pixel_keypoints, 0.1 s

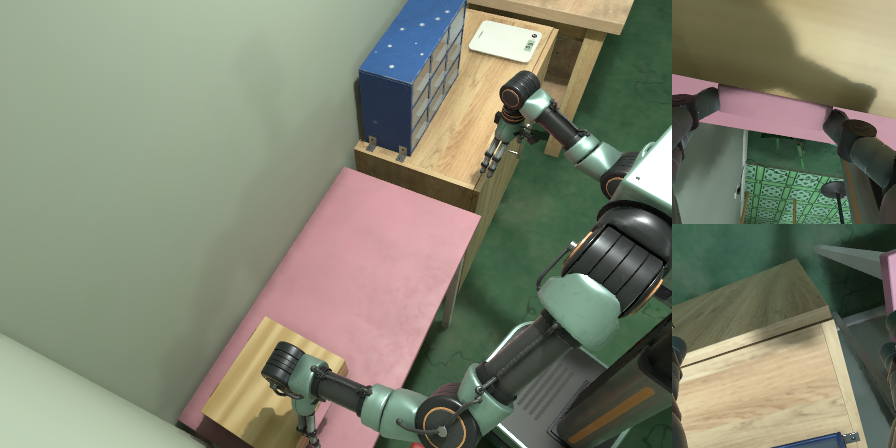R 460 -190 1394, 11 54 84, -71 63 -31, 126, tips 0 -75 146, 12 74 147, -12 74 147. L -26 410 1111, 29 62 72, 38 -77 51, 75, tips 0 34 145, 12 -47 148, -12 -70 148. Base. Camera 1246, -11 -54 -84

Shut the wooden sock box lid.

R673350500681372500649419500 L469747501495752498481805505t500484496i500522498m500500500 B500500500
